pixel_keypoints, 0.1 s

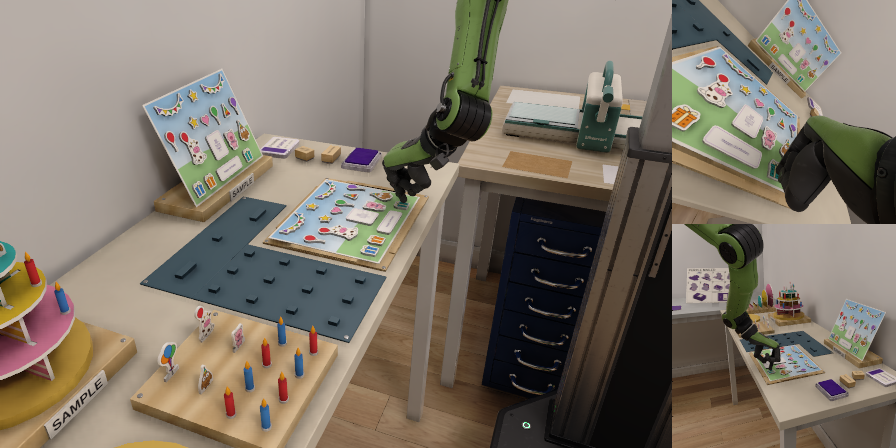R 130 -52 1065, 10 73 67, -82 -32 47, 0, tips 21 44 80, 17 48 124, 6 43 75, -10 40 66. Base. Camera 522, -1 -86 -51

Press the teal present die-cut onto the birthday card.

R565382501t500500500i500500500m500500500r500500500 B500500500
